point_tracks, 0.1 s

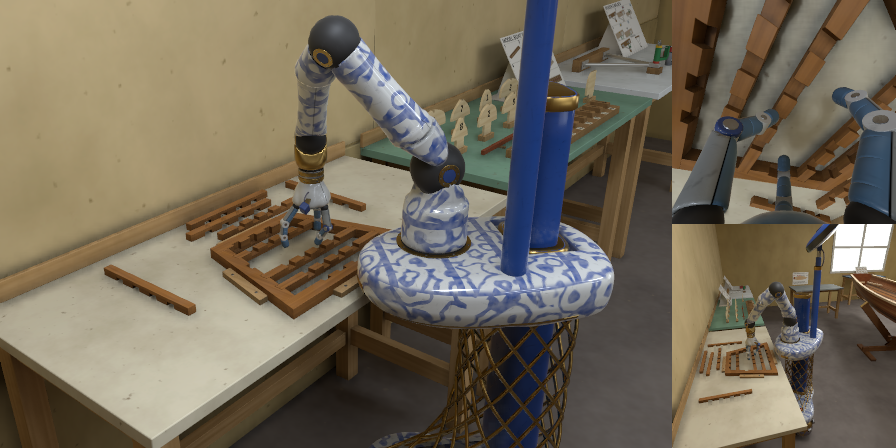R -57 32 1689, 0 91 42, -79 -26 56, 84, tips 0 -16 147, 58 33 146, -59 34 146. Base. Camera 791, -1 -91 -42
0: (310.5, 190.2, 1.639)
1: (328.3, 242.3, 1.660)
2: (295.2, 230.7, 1.719)
3: (0.000, -0.016, 0.147)
4: (0.058, 0.033, 0.146)
5: (-0.059, 0.034, 0.146)
base: (0.000, 0.000, 0.000)

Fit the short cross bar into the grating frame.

0: (301.6, 183.1, 1.666)
1: (319.2, 234.4, 1.687)
2: (286.9, 223.2, 1.746)
4: (0.059, 0.034, 0.147)
5: (-0.058, 0.034, 0.146)
